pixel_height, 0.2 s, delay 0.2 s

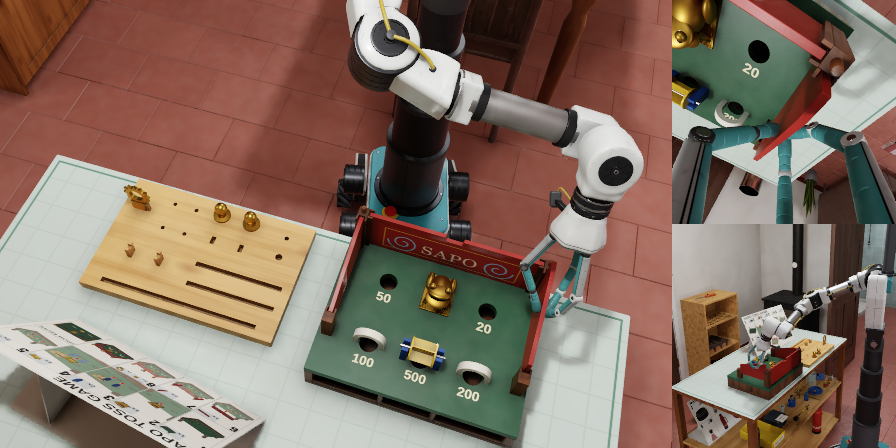R 375 1060 492, -13 91 -40, 95 1 -31, 2, tips 0 -12 198, 3 4 198, -4 3 198. Base. Camera 1241, 2 85 53, 100 -2 0

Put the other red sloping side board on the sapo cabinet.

R539317149500500500526t500522491i474483485m525484486 B500500500
